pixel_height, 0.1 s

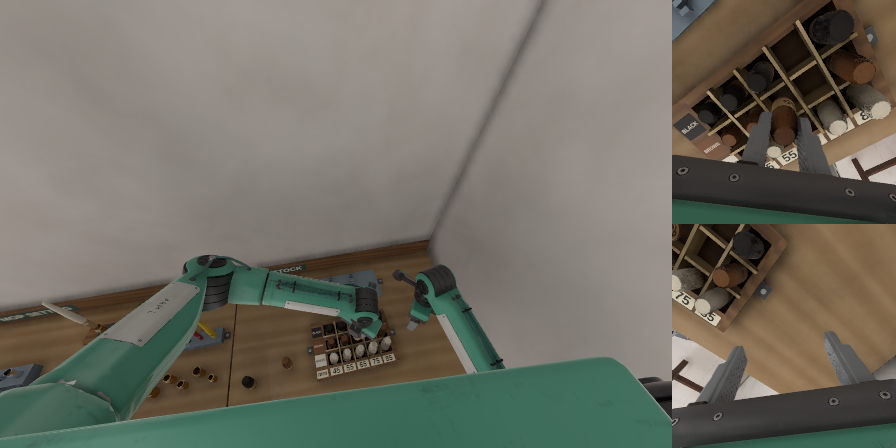R 250 725 283, 0 100 0, 48 0 88, 80. L 72 777 247, 0 100 0, 83 0 -55, 26. Base. Head -6 47. Camera 881, 0 73 68, 100 0 0

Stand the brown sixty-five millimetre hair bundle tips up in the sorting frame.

R413313157 L357330104500500500474 B500500500
